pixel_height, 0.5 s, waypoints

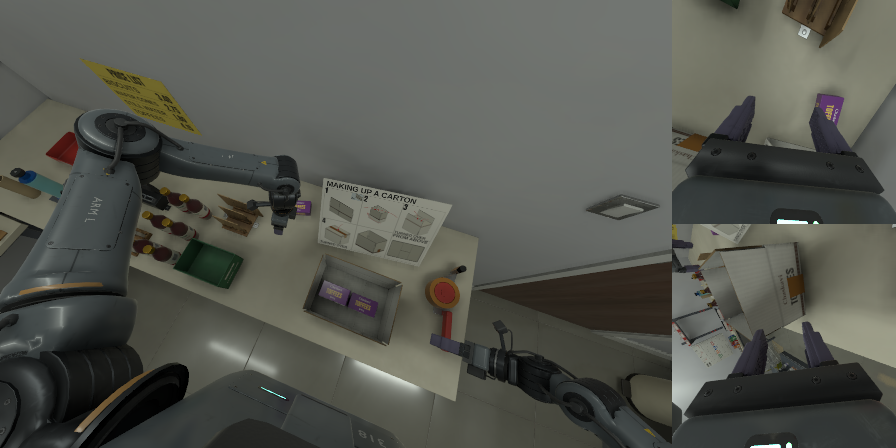R 289 706 -81, -71 65 26, 61 76 -23, 50. L -197 745 301, -25 97 2, 11 1 99, 77. Base. Camera 901, 0 93 36, 100 0 0

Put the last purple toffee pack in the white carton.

R438341195 L292200080501494497500 B500500500
